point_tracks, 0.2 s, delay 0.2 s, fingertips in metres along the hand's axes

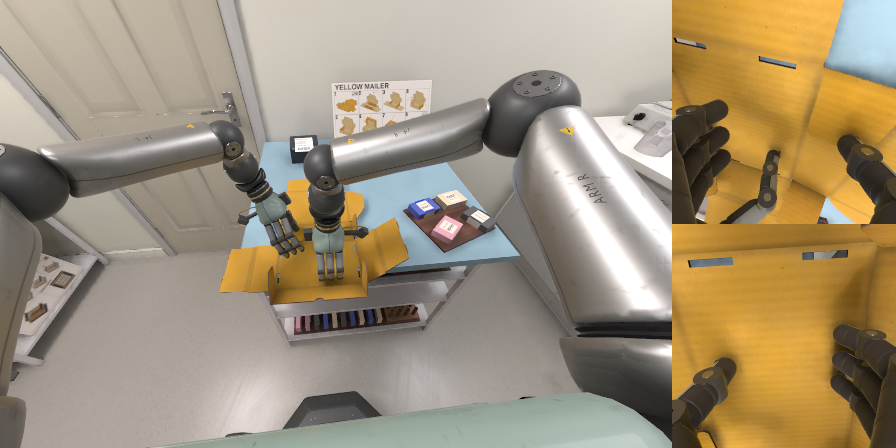R -19 101 631, 0 69 73, 10 72 -68, 79, tips 0 -49 145, 23 47 147, 0 47 147, -23 47 146. L -120 39 651, 43 74 52, -8 -54 84, 89, tips 0 54 145, 23 -52 147, 0 -53 147, -23 -53 147. Base. Head -6 47. Camera 551, 0 -68 -73
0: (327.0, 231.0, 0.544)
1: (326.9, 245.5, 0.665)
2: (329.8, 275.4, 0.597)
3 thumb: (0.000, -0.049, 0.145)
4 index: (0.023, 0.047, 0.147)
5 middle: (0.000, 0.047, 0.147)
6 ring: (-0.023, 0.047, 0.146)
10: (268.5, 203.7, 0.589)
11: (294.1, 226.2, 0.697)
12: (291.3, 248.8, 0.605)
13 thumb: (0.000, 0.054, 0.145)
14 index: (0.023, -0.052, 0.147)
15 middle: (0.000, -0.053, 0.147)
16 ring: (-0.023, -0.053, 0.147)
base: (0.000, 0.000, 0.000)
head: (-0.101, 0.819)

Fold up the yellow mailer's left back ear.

0: (327.9, 235.4, 0.554)
1: (327.9, 250.8, 0.670)
2: (330.3, 276.1, 0.613)
3 thumb: (0.000, -0.048, 0.145)
4 index: (0.023, 0.050, 0.147)
5 middle: (0.000, 0.044, 0.147)
6 ring: (-0.023, 0.043, 0.147)
10: (258.0, 191.7, 0.560)
11: (290.1, 212.1, 0.677)
12: (285.9, 240.3, 0.568)
13 thumb: (0.000, 0.069, 0.144)
14 index: (0.023, -0.065, 0.147)
15 middle: (0.000, -0.065, 0.147)
16 ring: (-0.023, -0.065, 0.147)
base: (0.000, 0.000, -0.001)
